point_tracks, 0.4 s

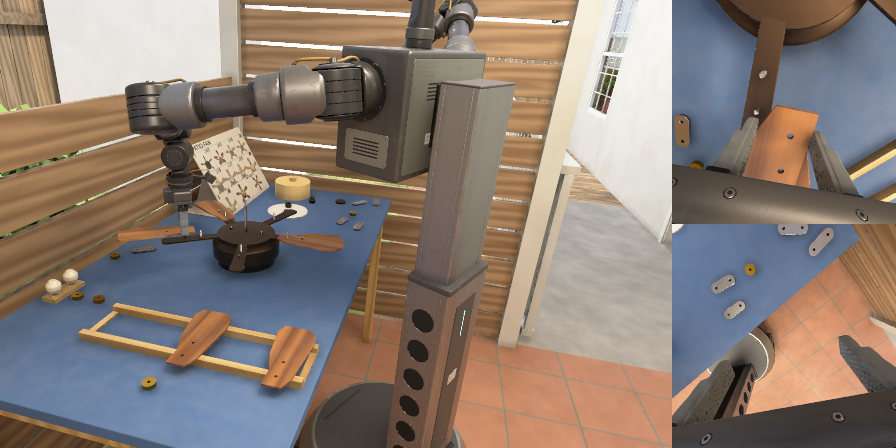R 212 -307 1693, -6 92 39, 65 -26 71, 110. L -430 7 1280, -6 92 39, 38 38 -85, 54. Base. Camera 1436, 6 -92 -39
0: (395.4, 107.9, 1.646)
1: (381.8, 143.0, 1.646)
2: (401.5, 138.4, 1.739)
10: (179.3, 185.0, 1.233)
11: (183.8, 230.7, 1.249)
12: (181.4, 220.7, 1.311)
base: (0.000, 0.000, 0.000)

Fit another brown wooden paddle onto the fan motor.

0: (395.5, 107.8, 1.646)
1: (381.8, 142.9, 1.646)
2: (401.5, 138.4, 1.738)
10: (182.4, 184.4, 1.242)
11: (186.5, 229.0, 1.262)
12: (184.4, 220.6, 1.315)
base: (0.000, 0.000, -0.001)
